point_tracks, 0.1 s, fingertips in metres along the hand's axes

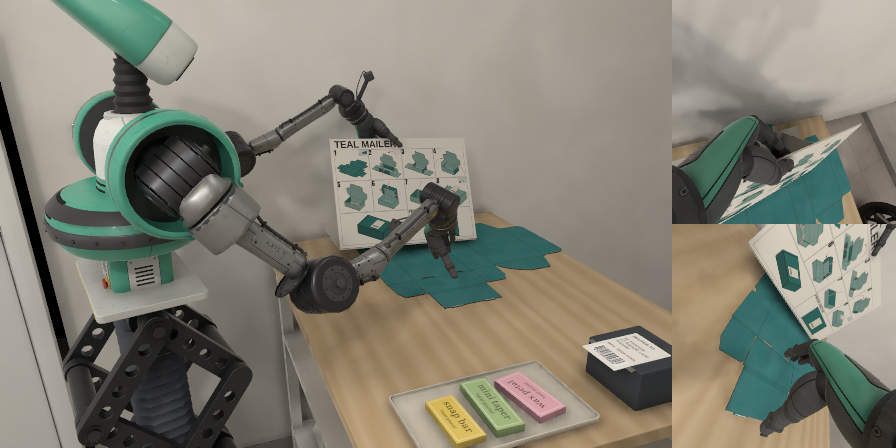R 253 91 1267, 36 86 35, -12 -33 94, 96, tips 15 -12 123, 21 106 124, 4 106 126, -13 106 121, -28 104 102. L 175 -225 1558, 83 56 -3, 9 -19 -98, 0, tips 15 -39 124, 19 -51 125, 5 -51 123, -13 -48 120, -27 -50 110. Base. Camera 624, -5 -94 -35
0: (428.5, 217.2, 1.226)
1: (452.2, 272.6, 1.213)
2: (436.7, 252.8, 1.322)
3 thumb: (0.015, -0.012, 0.123)
4 index: (0.021, 0.106, 0.124)
5 middle: (0.004, 0.106, 0.126)
6 ring: (-0.013, 0.106, 0.121)
7 little: (-0.028, 0.104, 0.102)
10: (361.4, 120.8, 1.562)
11: (397.1, 142.9, 1.549)
12: (395.7, 145.2, 1.568)
13 thumb: (0.015, -0.039, 0.124)
14 index: (0.019, -0.051, 0.125)
15 middle: (0.005, -0.051, 0.123)
16 ring: (-0.013, -0.048, 0.120)
17 little: (-0.027, -0.050, 0.110)
base: (0.000, 0.000, 0.000)

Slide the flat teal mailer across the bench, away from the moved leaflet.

0: (427.1, 212.9, 1.265)
1: (451.8, 265.6, 1.254)
2: (437.7, 246.3, 1.362)
3 thumb: (0.015, -0.013, 0.124)
4 index: (0.021, 0.105, 0.125)
5 middle: (0.004, 0.107, 0.126)
7 little: (-0.028, 0.105, 0.102)
10: (364.3, 119.3, 1.575)
11: (399.8, 141.1, 1.561)
12: (398.4, 143.4, 1.581)
13 thumb: (0.019, -0.068, 0.110)
14 index: (0.020, -0.036, 0.118)
15 middle: (0.005, -0.046, 0.120)
16 ring: (-0.012, -0.044, 0.118)
